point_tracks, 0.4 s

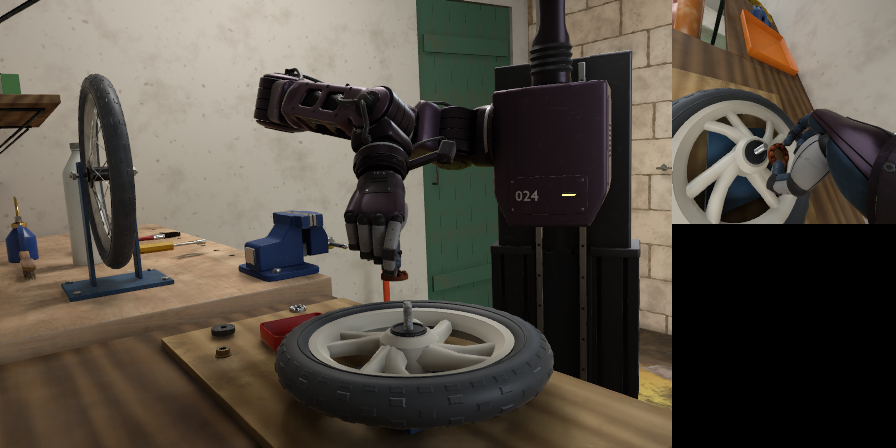R 62 56 599, 6 99 12, -19 13 -97, 14, tips 14 20 91, 14 57 92, 5 37 56, -9 34 50, -18 34 45. Base. Camera 278, -6 -99 -12
0: (386.0, 164.8, 0.584)
1: (393.1, 270.6, 0.616)
2: (390.2, 277.6, 0.583)
3: (0.014, 0.020, 0.091)
4: (0.014, 0.057, 0.092)
5: (0.005, 0.037, 0.056)
6: (-0.009, 0.034, 0.050)
7: (-0.018, 0.034, 0.045)
base: (0.000, 0.000, 0.000)

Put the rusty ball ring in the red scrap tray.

0: (340.5, 163.6, 0.656)
1: (349.3, 258.7, 0.686)
2: (342.9, 263.8, 0.657)
3: (0.014, 0.022, 0.090)
4: (0.015, 0.054, 0.090)
6: (-0.009, 0.034, 0.051)
